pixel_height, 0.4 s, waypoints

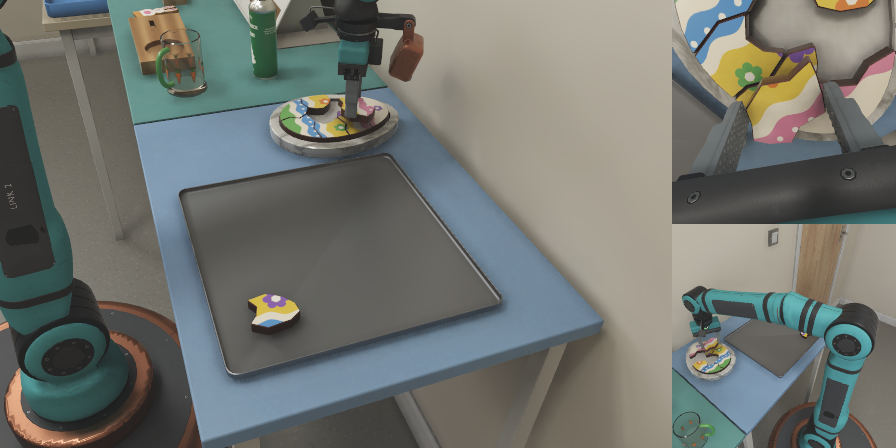R 44 517 975, 0 100 -1, 13 1 99, 62. Camera 589, 2 64 77, 100 -3 0

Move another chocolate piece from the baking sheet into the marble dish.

R340086062501502500496
